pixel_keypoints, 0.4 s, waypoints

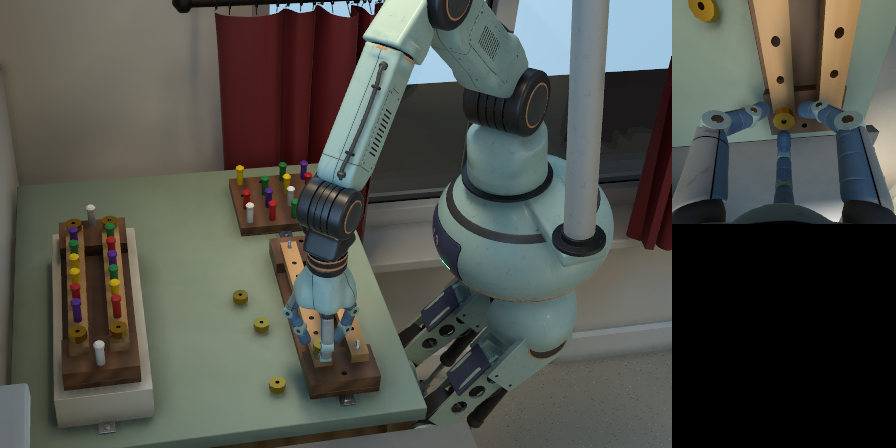R -21 181 1595, -5 81 59, 92 27 -29, 38, tips 0 -27 147, 23 13 147, -23 13 146. Base. Camera 1155, 5 -81 -59

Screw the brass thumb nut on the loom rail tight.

R489584500473678490497669510t500509499i491495498m507495499 B500500500
